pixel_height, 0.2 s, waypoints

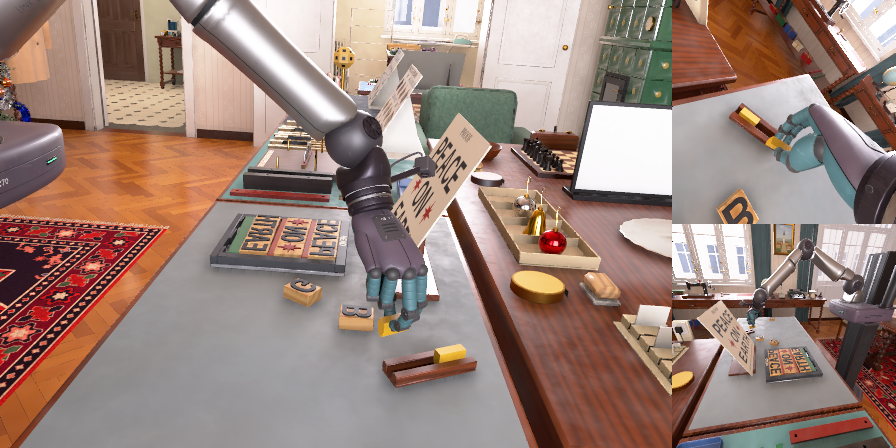R 96 362 617, 0 100 0, 45 0 -89, 9, tips 15 36 123, 24 59 125, 6 60 124, -10 41 58, -21 40 53. Base. Camera 434, 2 36 93, 100 -5 0

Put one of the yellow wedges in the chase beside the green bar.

R354287077500478500491t502518493i498490497m499491496r499501499l500500499 B500500500
